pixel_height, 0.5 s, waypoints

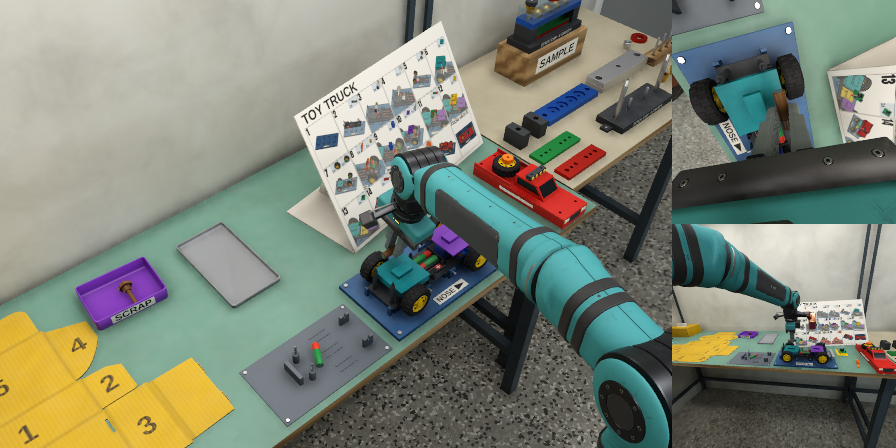R 106 990 960, -14 97 18, -62 -22 75, 13. Camera 1098, -1 70 72, 100 1 0

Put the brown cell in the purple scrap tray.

R283259101492503495495
